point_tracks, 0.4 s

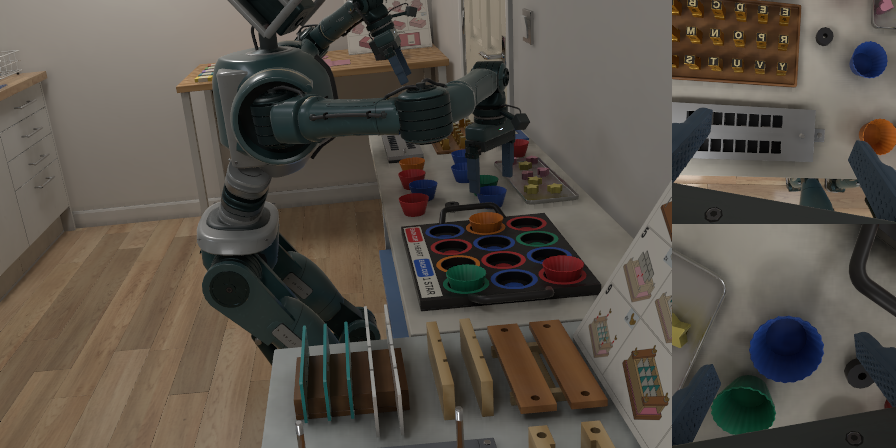R 319 -92 1530, 10 93 35, -70 32 -64, 108. L 175 -379 1900, 46 85 26, -15 36 -92, 110. Base. Camera 1403, -10 -93 -35
0: (489.2, 120.5, 1.488)
1: (507.7, 169.5, 1.571)
2: (472.4, 186.8, 1.489)
10: (382.6, 30.8, 1.869)
11: (402.0, 78.6, 1.840)
12: (405.2, 69.6, 1.960)
base: (0.000, 0.000, 0.000)

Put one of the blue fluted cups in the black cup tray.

0: (489.0, 131.6, 1.494)
1: (500.3, 183.3, 1.560)
2: (480.0, 193.7, 1.513)
